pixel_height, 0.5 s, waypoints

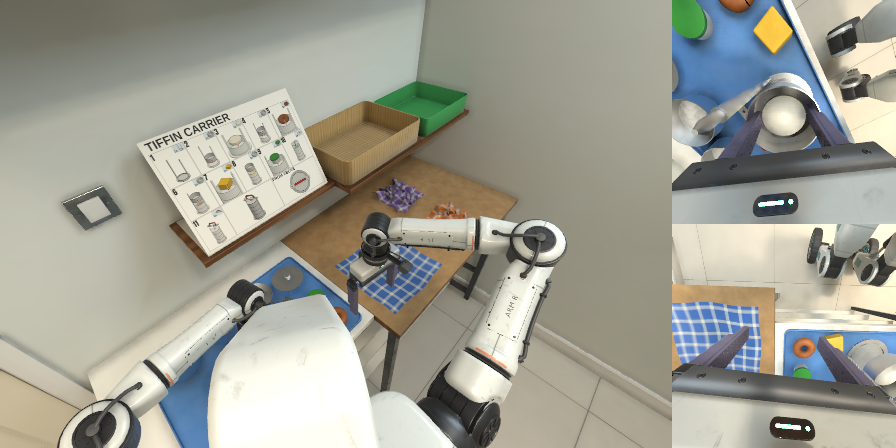R 66 743 491, 0 100 0, -78 0 -62, 128. L -223 815 373, 0 100 0, 38 0 -92, 81. Base. Camera 900, -3 69 73, 100 5 0

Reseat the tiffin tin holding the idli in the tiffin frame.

R372294157 L259329194500500499507 B500500500
